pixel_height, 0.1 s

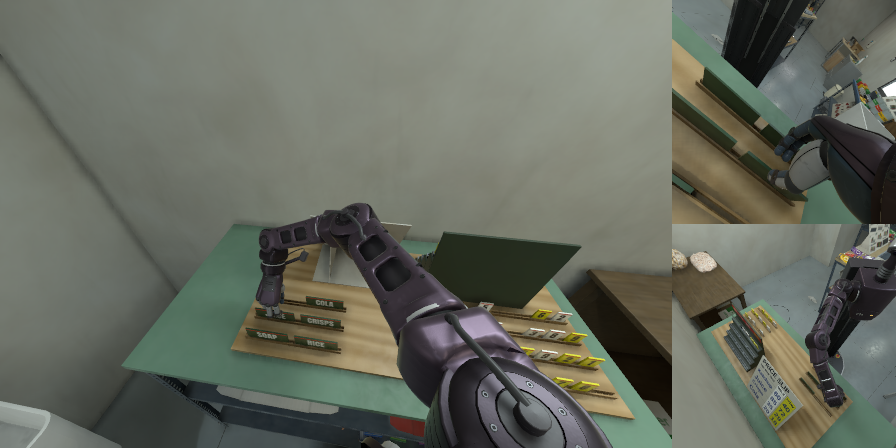R -160 586 353, 2 99 10, -15 11 -98, 18, tips 13 24 104, 20 54 105, 5 55 105, -8 34 56, -18 33 50. Base. Camera 683, 0 63 78, 100 0 0

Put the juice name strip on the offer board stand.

R279305097500500500501t500500500i500500500m500500500r500500499l500500500 B515515500
